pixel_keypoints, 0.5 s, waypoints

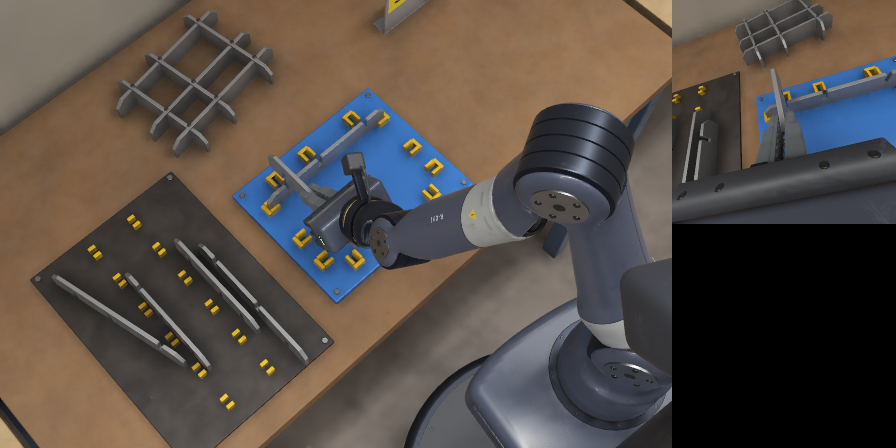R -34 -41 1405, -53 -27 80, 73 -62 28, 6. Base. Camera 2209, -1 -42 -91

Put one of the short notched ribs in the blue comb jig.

R522491505471465505481453504 B500499500
